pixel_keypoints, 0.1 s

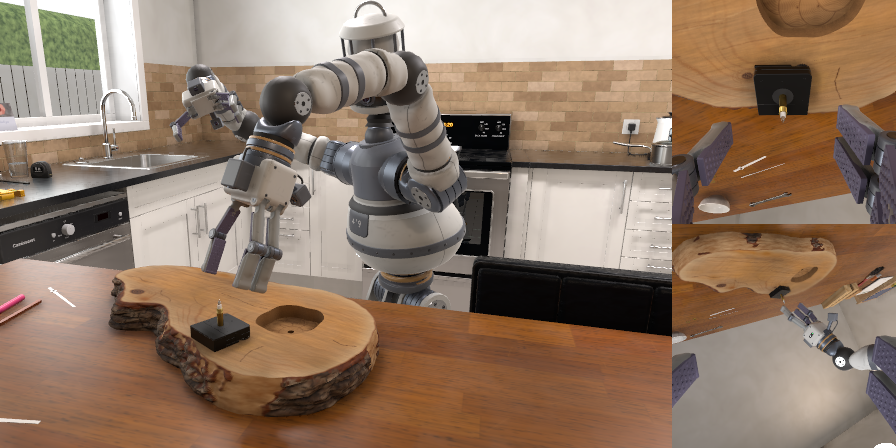R -271 -206 1055, 25 64 -73, 92 -38 -1, 120. L -135 60 644, -30 95 -8, 71 17 -68, 79. Camera 344, 0 -97 -25

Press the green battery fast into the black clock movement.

R368314500341372500402334500 L443403516444547490382516525
